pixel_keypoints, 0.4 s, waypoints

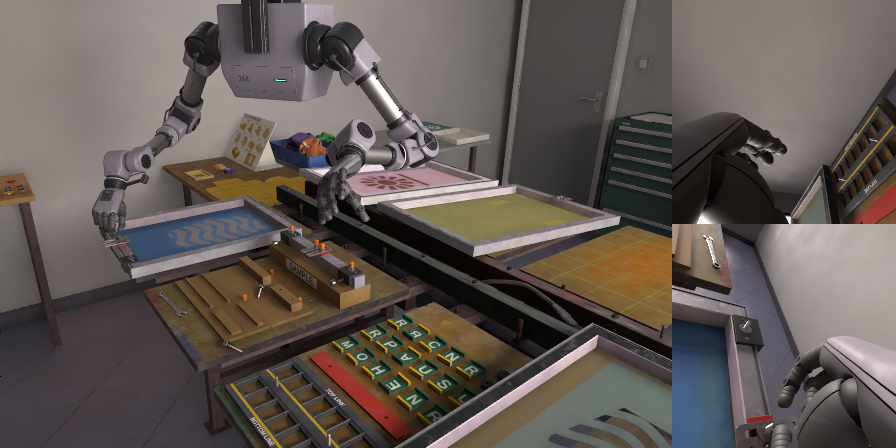R -659 32 1582, 1 93 37, -10 37 -93, 6, tips 15 32 108, 22 62 110, 5 44 74, -11 40 66, -27 37 60. L 20 -16 1098, 30 91 -30, 71 0 70, 96, tips 15 12 123, 26 -105 124, 5 -106 125, -16 -106 122, -40 -102 103. Base. Camera 668, 0 -93 -36

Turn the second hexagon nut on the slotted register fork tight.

R277470506287523508280530503t500500500i500500500m500500500r500500500l500500500 L492413500 B500500500
